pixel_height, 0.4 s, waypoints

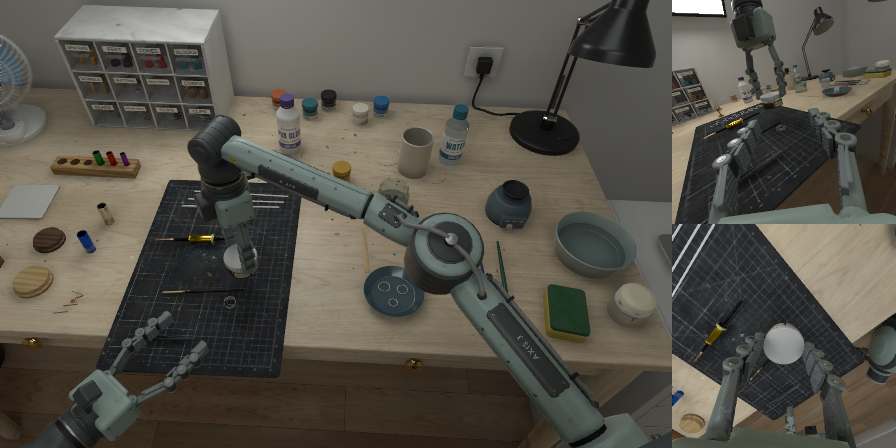R -161 663 521, 0 100 0, 53 0 -85, 58. L -238 687 368, 61 0 79, 79 0 -61, 73. Camera 755, 1 75 66, 100 -1 0

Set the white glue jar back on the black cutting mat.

R243264046500501500516 L179336068
